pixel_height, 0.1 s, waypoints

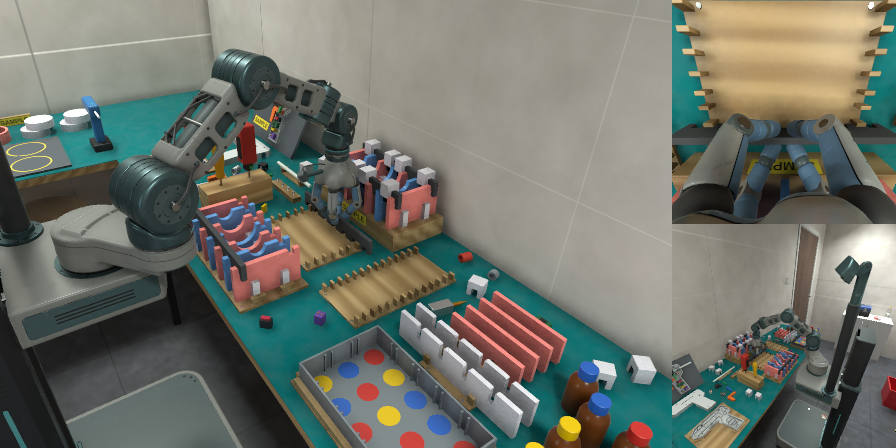R 7 653 1101, 0 100 0, 20 0 98, 19, tips 0 -20 157, 19 0 157, 0 18 158, -19 0 158. Base. Camera 699, 0 53 85, 100 -1 0

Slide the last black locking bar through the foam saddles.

R335207066500500500482t500506497i492500496m500490495r507500496 B500500500
